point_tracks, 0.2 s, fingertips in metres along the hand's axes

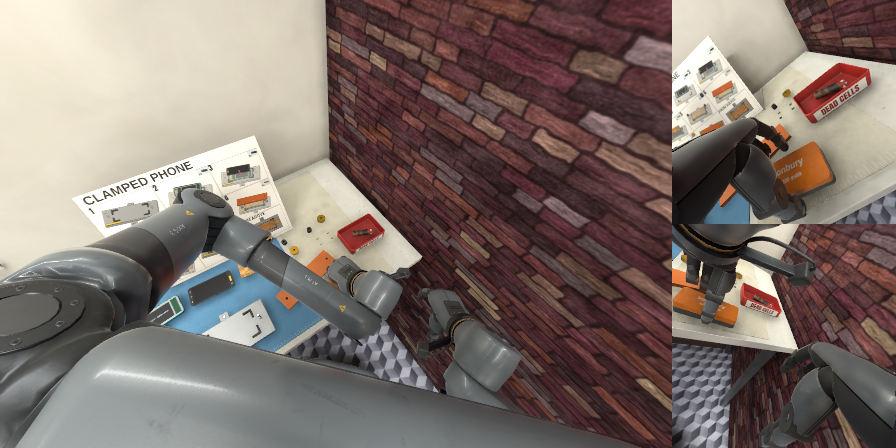R 226 223 609, 0 56 83, 6 -83 56, 53, tips 16 -1 124, 28 93 125, 6 44 75, -13 40 67. L 26 157 685, -3 54 84, 61 67 -42, 45, tips 16 -4 124, 27 -87 125, 6 -43 72, -13 -40 64. Base. Head 12 56. Camera 1505, 0 -56 -83
0: (445.3, 299.2, 0.509)
1: (429.3, 329.8, 0.589)
2: (425.0, 299.2, 0.629)
3 thumb: (0.016, -0.001, 0.124)
4 index: (0.028, 0.093, 0.125)
5 middle: (0.006, 0.044, 0.075)
6 ring: (-0.013, 0.040, 0.067)
10: (347.5, 261.9, 0.585)
11: (352.1, 289.1, 0.672)
12: (337.3, 271.0, 0.699)
13 thumb: (0.016, -0.004, 0.124)
14 index: (0.027, -0.087, 0.125)
15 middle: (0.006, -0.043, 0.072)
16 ring: (-0.013, -0.040, 0.064)
base: (0.000, 0.000, 0.000)
head: (0.210, 0.976)

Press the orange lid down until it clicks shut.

0: (445.3, 299.3, 0.509)
1: (429.2, 329.8, 0.589)
2: (425.0, 299.2, 0.629)
5 middle: (0.006, 0.044, 0.074)
10: (347.5, 261.9, 0.585)
11: (352.0, 289.1, 0.672)
12: (337.4, 271.0, 0.699)
13 thumb: (0.017, -0.004, 0.124)
15 middle: (0.006, -0.044, 0.075)
16 ring: (-0.013, -0.041, 0.066)
head: (0.209, 0.975)
